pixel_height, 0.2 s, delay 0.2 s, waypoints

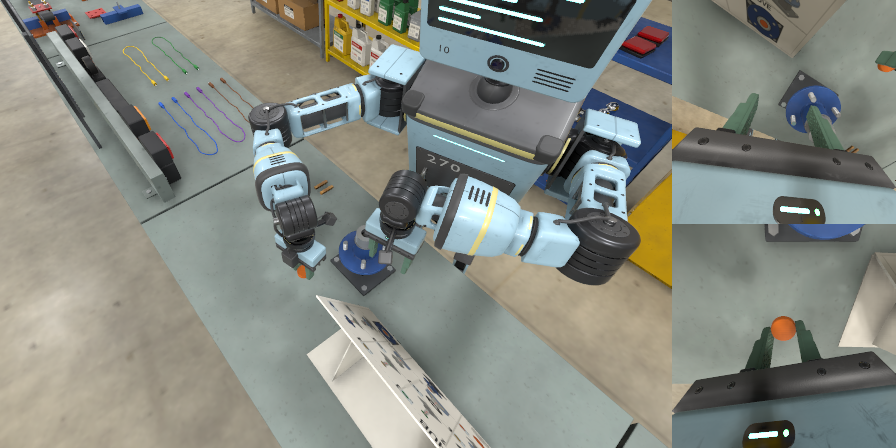R -79 776 447, 0 100 -1, 79 -1 -61, 32. L 118 688 422, 0 100 -1, -84 0 55, 68. Base. Camera 882, 0 80 60, 100 0 0

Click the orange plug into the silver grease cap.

R330242166500500499468 L410293196500500499500 B500500500
